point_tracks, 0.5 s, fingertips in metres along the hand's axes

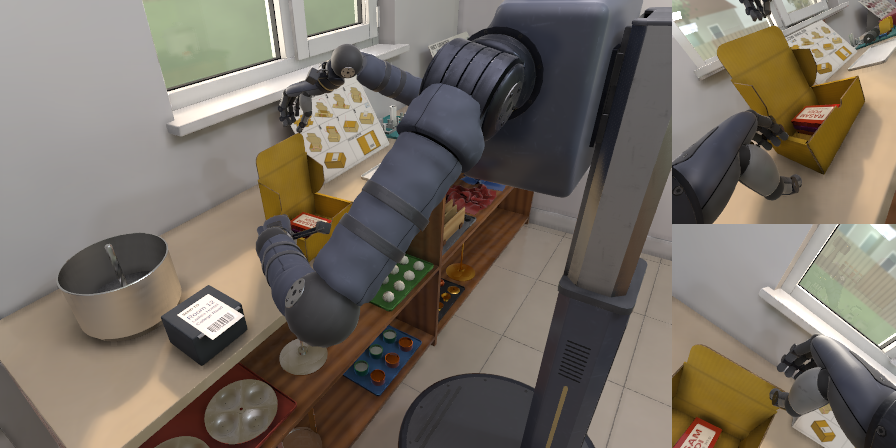R -110 -255 1120, -21 79 57, -82 -46 34, 25, tips 15 26 124, 21 67 125, 4 67 125, -13 67 121, -27 69 109. L -111 50 1059, 13 49 86, 31 80 -51, 53, tips 15 -13 124, 21 -82 125, 4 -80 125, -13 -81 122, -28 -83 109. Base. Camera 1433, -8 -85 -52
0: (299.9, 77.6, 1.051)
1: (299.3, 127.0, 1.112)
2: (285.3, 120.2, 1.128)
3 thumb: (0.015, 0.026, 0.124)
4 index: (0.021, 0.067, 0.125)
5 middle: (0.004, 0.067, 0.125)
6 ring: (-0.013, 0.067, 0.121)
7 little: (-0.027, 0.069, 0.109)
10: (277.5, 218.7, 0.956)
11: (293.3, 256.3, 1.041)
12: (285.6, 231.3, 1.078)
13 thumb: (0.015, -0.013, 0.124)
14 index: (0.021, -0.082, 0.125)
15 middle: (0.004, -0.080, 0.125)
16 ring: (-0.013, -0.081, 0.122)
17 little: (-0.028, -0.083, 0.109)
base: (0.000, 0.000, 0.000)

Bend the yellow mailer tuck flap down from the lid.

0: (280.7, 86.3, 1.001)
1: (282.8, 135.8, 1.071)
2: (268.4, 128.2, 1.086)
3 thumb: (0.015, 0.027, 0.124)
4 index: (0.021, 0.068, 0.125)
10: (278.5, 223.4, 0.962)
11: (294.0, 259.2, 1.047)
12: (288.0, 239.6, 1.079)
14 index: (0.020, -0.060, 0.122)
15 middle: (0.004, -0.081, 0.125)
16 ring: (-0.012, -0.081, 0.122)
